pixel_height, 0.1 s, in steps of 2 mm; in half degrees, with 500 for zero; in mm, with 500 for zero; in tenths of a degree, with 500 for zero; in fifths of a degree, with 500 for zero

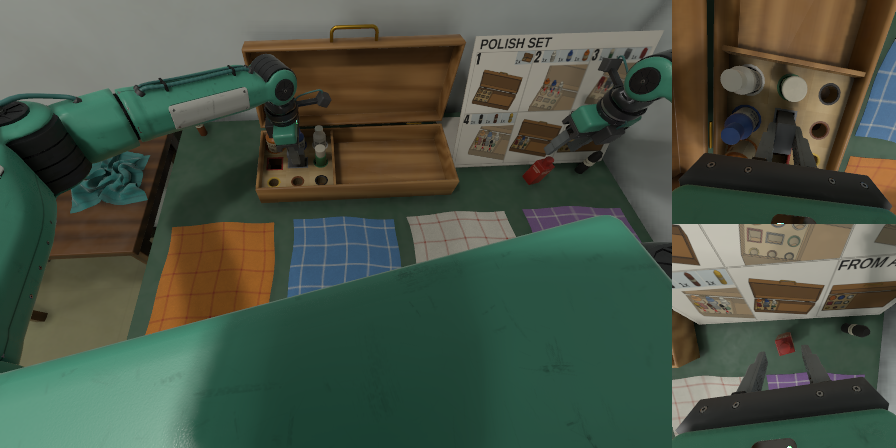R 521 503 465, -3 98 17, 99 0 17, 50. L -102 562 493, 9 100 0, 4 -1 -100, 23. Base. Head -15 62. Camera 1409, 0 88 47, 100 0 0

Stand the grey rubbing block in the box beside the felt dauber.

L295154423500500500515
